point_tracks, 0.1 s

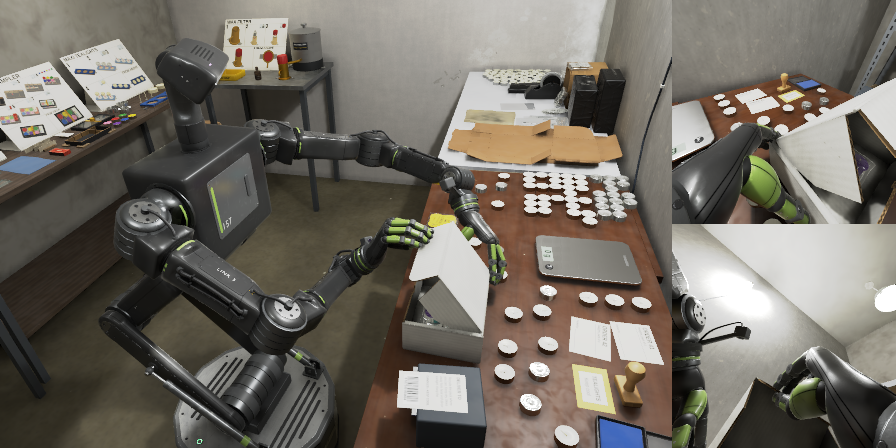R 196 27 1026, 94 5 -34, -14 -84 -52, 0, tips 16 39 124, 23 53 126, 5 55 126, -13 53 121, -27 53 108. L 307 107 1093, -32 95 3, -79 -29 55, 96, tips 15 12 123, 21 -105 124, 4 -106 125, -13 -107 122, -28 -104 102. Base. Camera 761, -8 -84 -54
0: (372.3, 232.2, 1.067)
1: (426.1, 239.4, 1.031)
2: (425.7, 231.6, 1.020)
3: (0.016, 0.039, 0.124)
4: (0.023, 0.053, 0.126)
5: (0.005, 0.055, 0.126)
6: (-0.013, 0.053, 0.121)
7: (-0.027, 0.053, 0.108)
10: (485.6, 220.0, 1.090)
11: (445.3, 261.0, 1.125)
12: (492.7, 278.1, 1.061)
13: (0.015, 0.012, 0.123)
14: (0.021, -0.105, 0.124)
15: (0.004, -0.106, 0.125)
16: (-0.013, -0.107, 0.122)
17: (-0.028, -0.104, 0.102)
base: (0.000, 0.000, 0.000)

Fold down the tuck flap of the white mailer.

0: (369.5, 222.2, 1.055)
1: (422.7, 236.2, 1.030)
2: (423.8, 228.7, 1.018)
3: (0.018, 0.057, 0.117)
4: (0.020, 0.040, 0.121)
5: (0.005, 0.048, 0.123)
6: (-0.012, 0.052, 0.121)
10: (485.8, 220.9, 1.088)
11: (445.3, 261.8, 1.124)
12: (492.5, 279.2, 1.060)
13: (0.015, 0.013, 0.123)
14: (0.022, -0.095, 0.127)
16: (-0.013, -0.107, 0.121)
